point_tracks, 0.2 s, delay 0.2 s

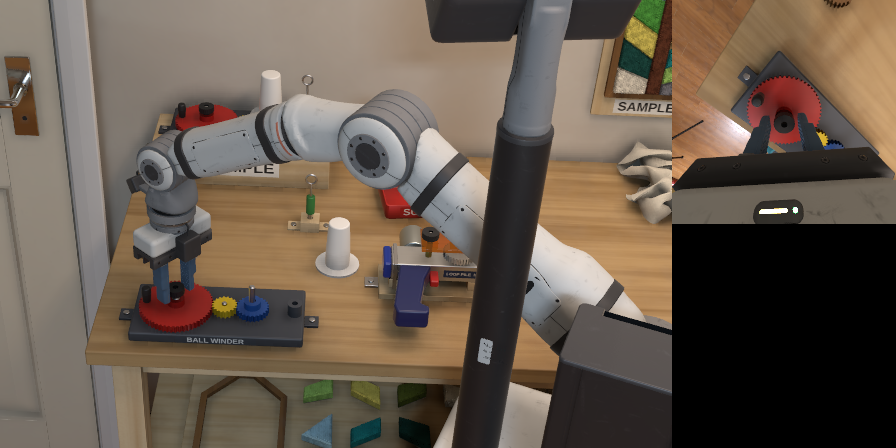R -241 96 1682, -4 82 57, 68 -39 62, 36. Camera 1111, 4 -82 -57
0: (171.1, 221.0, 1.613)
1: (159.9, 294.8, 1.664)
2: (188.8, 278.7, 1.699)

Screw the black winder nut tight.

0: (171.1, 220.9, 1.613)
1: (175.5, 298.3, 1.659)
2: (174.1, 275.2, 1.705)
